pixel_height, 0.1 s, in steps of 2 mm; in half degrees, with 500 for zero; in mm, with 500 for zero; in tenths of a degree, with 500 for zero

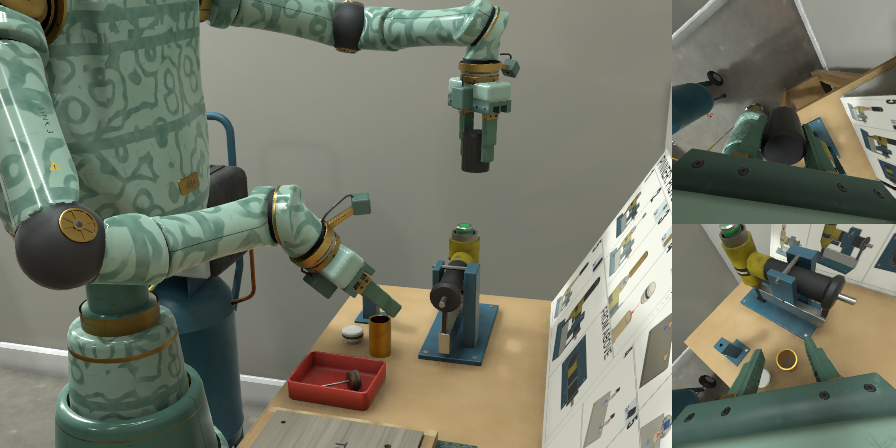R 48 451 1033, 63 71 31, 45 -1 -89, 56. L 230 309 1320, -1 100 0, 47 1 -88, 46. Base. Camera 1337, -1 31 95, 100 3 0

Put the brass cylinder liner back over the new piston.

R378309435500500500500 L476151514500500500490 B500500500
